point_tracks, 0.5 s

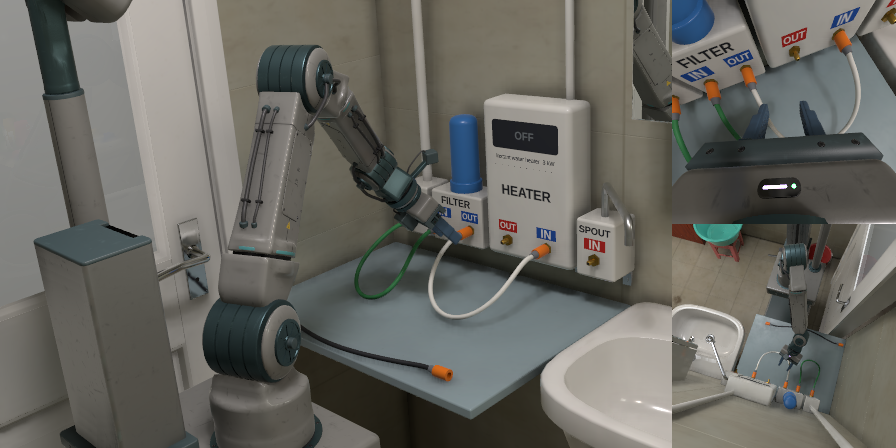R 217 18 1700, 67 55 50, 43 27 -86, 44. Camera 1558, -10 -94 -33
0: (407.7, 197.7, 1.640)
1: (437.3, 227.8, 1.728)
2: (454.9, 236.9, 1.672)

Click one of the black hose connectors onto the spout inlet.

0: (392.2, 209.9, 1.585)
1: (434.5, 245.1, 1.647)
2: (440.4, 257.6, 1.587)
